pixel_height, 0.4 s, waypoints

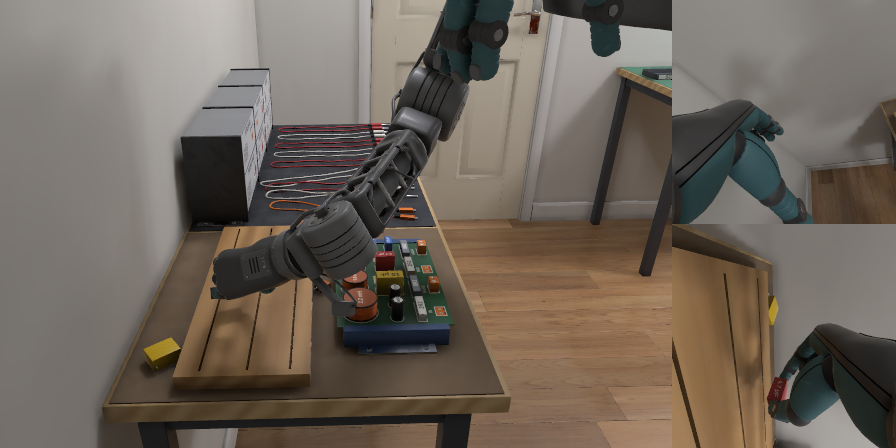R -148 447 675, -27 61 74, -94 0 -35, 15, tips 15 26 124, 16 67 125, 6 45 63, -10 43 56. L 118 54 339, 0 100 0, 90 0 43, 96, tips 15 12 123, 21 -106 124, 4 -106 125, -13 -107 122. Base. Camera 514, 0 45 89, 100 1 0

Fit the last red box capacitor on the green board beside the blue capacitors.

R250271085493476487486t501513497i502488497m500500500r500500500 L534044459 B500500500
